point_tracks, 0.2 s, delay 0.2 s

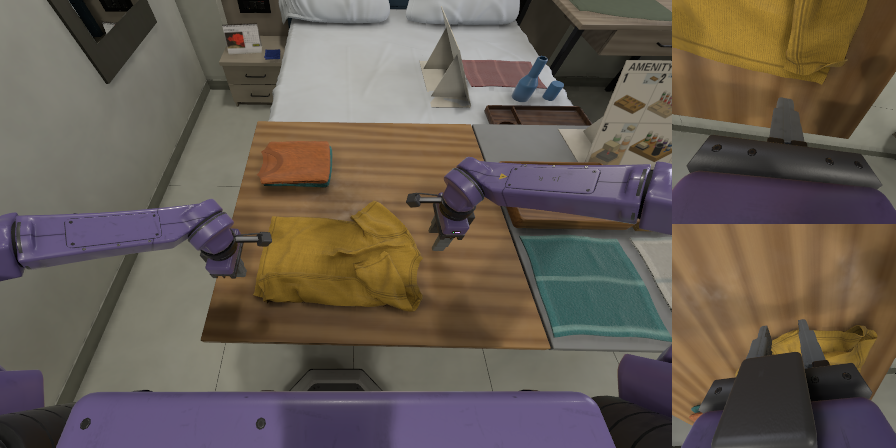R 251 34 712, 0 54 84, -2 84 -54, 40. L -231 114 684, 0 54 84, -2 84 -54, 0. Base. Head 0 57. Camera 680, 0 -54 -84
0: (452.6, 208.8, 0.611)
1: (434.0, 226.5, 0.728)
2: (438.2, 247.6, 0.695)
10: (221.4, 246.9, 0.583)
11: (237.3, 274.5, 0.679)
12: (239.0, 266.7, 0.690)
base: (0.000, 0.000, 0.000)
head: (-0.001, 0.999)

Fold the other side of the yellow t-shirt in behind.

0: (433.9, 191.6, 0.623)
1: (419.1, 211.9, 0.740)
2: (421.3, 231.9, 0.708)
10: (231.0, 223.1, 0.593)
11: (244.6, 256.8, 0.684)
12: (247.5, 243.1, 0.704)
head: (-0.002, 0.998)
